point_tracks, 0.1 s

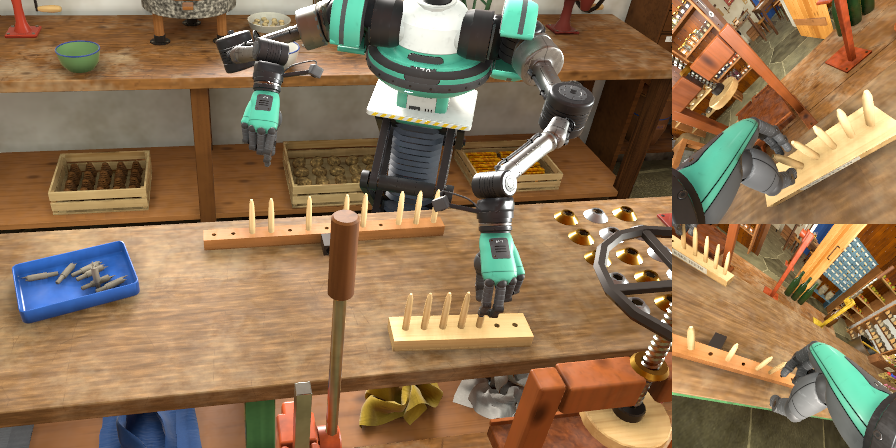R -146 -150 1432, -5 80 59, -10 59 -80, 19, tips 15 23 125, 15 70 125, 6 44 74, -10 41 66, -21 39 59. L 276 147 1223, -4 80 60, -10 -60 79, 24, tips 15 -28 124, 24 -68 125, 6 -67 125, -10 -40 65, -21 -39 59. Base. Camera 913, 6 -81 -59
0: (268.0, 104.7, 1.361)
1: (270.1, 150.2, 1.448)
2: (266.8, 159.0, 1.417)
3: (0.015, 0.023, 0.125)
4: (0.015, 0.070, 0.125)
5: (0.006, 0.044, 0.074)
6: (-0.010, 0.041, 0.066)
7: (-0.021, 0.039, 0.059)
10: (494.3, 252.0, 1.151)
11: (479.0, 293.4, 1.240)
12: (485.7, 309.9, 1.205)
13: (0.015, -0.028, 0.124)
14: (0.024, -0.068, 0.125)
15: (0.006, -0.067, 0.125)
16: (-0.010, -0.040, 0.065)
17: (-0.021, -0.039, 0.059)
base: (0.000, 0.000, 0.000)

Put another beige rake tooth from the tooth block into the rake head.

0: (268.0, 104.5, 1.362)
1: (270.1, 150.1, 1.448)
2: (266.9, 158.8, 1.417)
5: (0.006, 0.043, 0.074)
6: (-0.010, 0.041, 0.065)
7: (-0.021, 0.040, 0.059)
10: (493.1, 256.6, 1.157)
11: (478.0, 297.7, 1.246)
12: (484.5, 314.0, 1.211)
14: (0.024, -0.066, 0.125)
15: (0.006, -0.065, 0.125)
16: (-0.010, -0.040, 0.067)
17: (-0.021, -0.039, 0.060)
